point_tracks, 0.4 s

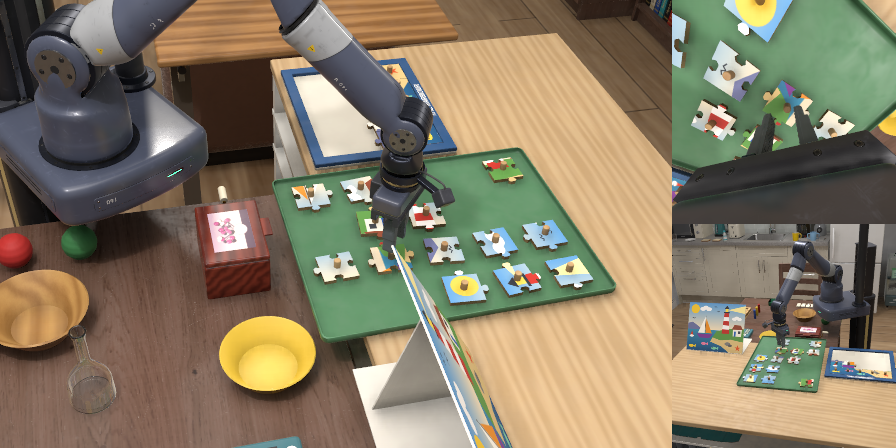R 97 22 1424, -4 74 67, -46 58 -67, 30. Base. Camera 1011, 3 -75 -66
0: (399.9, 179.9, 1.344)
1: (399.6, 227.5, 1.441)
2: (387.1, 245.5, 1.407)
base: (0.000, 0.000, 0.000)

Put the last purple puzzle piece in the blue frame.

0: (400.0, 185.0, 1.343)
1: (400.0, 232.6, 1.439)
2: (387.4, 250.6, 1.405)
